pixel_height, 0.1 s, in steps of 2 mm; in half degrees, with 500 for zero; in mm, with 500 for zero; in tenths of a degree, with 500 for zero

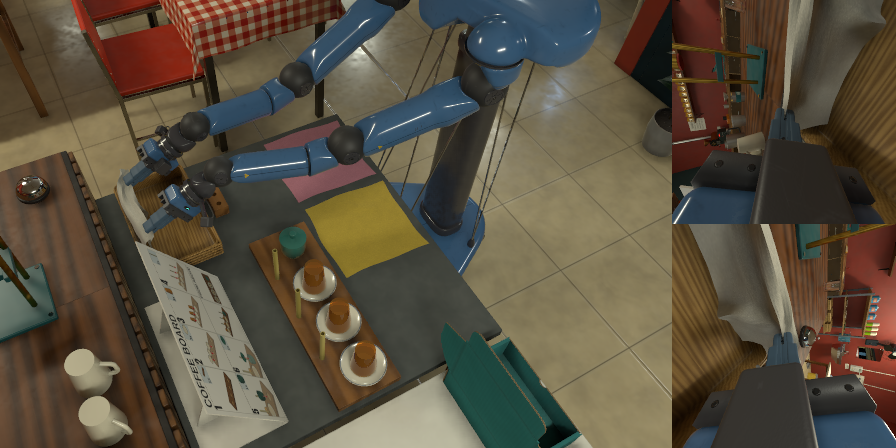R -503 1204 1017, -77 48 -42, -42 -88 -23, 2. L -424 1204 867, -78 48 -41, 42 88 22, 2. Base. Camera 2130, 2 81 59, 100 -3 0

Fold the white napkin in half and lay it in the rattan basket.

R134180458502500495501 L154227458502500496498 B500500500
